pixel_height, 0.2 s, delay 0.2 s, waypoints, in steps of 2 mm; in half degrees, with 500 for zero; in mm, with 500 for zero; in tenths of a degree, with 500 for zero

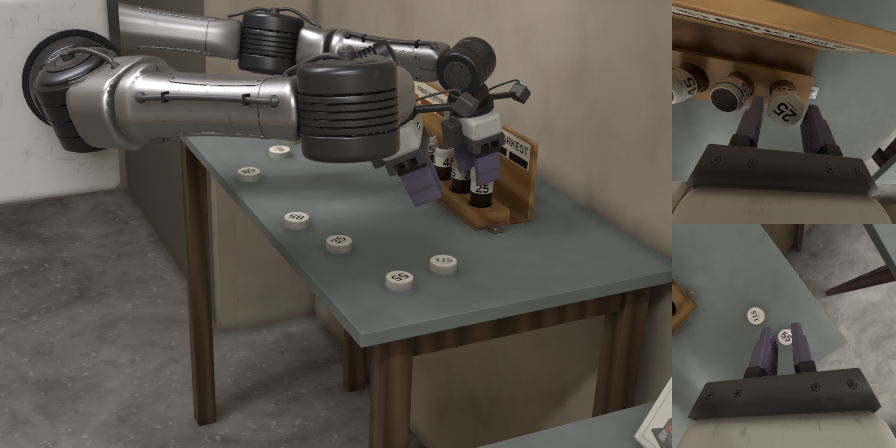R 127 545 1333, 43 90 -6, -13 0 -99, 20. L 232 610 1581, 18 98 8, 39 0 -92, 48. Base. Camera 1518, 0 41 91, 100 -1 0

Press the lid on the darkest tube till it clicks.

R424189486501500500500 L489155463505500486500 B500500500
